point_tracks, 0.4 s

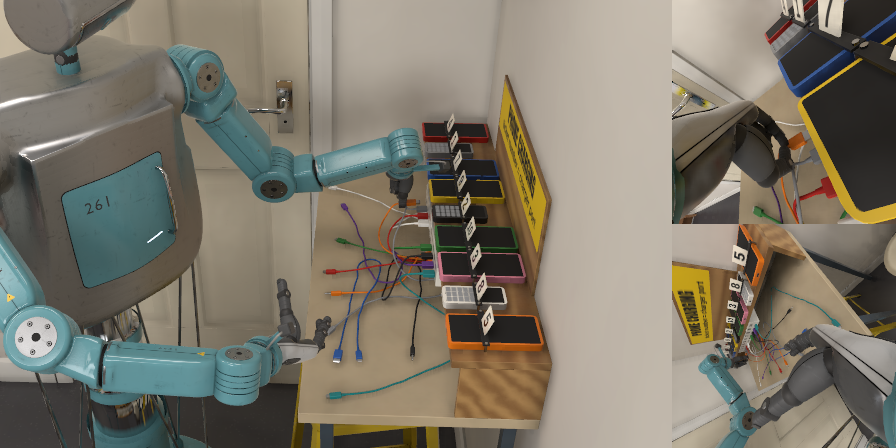R -54 136 1353, 8 -72 69, 58 60 55, 96, tips 15 -12 123, 21 106 124, 4 106 125. L 148 -43 1846, 3 85 52, 15 51 -85, 0, tips 16 -39 107, 19 -52 108, 7 -45 63. Base. Camera 1072, 0 -83 -56
0: (294.5, 364.1, 1.270)
1: (281.3, 285.0, 1.321)
2: (323.0, 322.5, 1.385)
3: (0.015, -0.012, 0.123)
4: (0.021, 0.106, 0.124)
5: (0.004, 0.106, 0.125)
10: (400.2, 157.1, 1.783)
11: (400.8, 206.2, 1.837)
12: (398.9, 201.9, 1.854)
13: (0.016, -0.039, 0.107)
14: (0.019, -0.052, 0.108)
15: (0.007, -0.045, 0.063)
base: (0.000, 0.000, 0.000)

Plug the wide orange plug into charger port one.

0: (294.7, 363.9, 1.270)
1: (281.4, 284.8, 1.321)
2: (323.2, 322.3, 1.385)
10: (401.4, 157.4, 1.782)
11: (401.9, 206.2, 1.837)
12: (400.0, 201.8, 1.854)
13: (0.020, -0.057, 0.095)
14: (0.023, -0.035, 0.096)
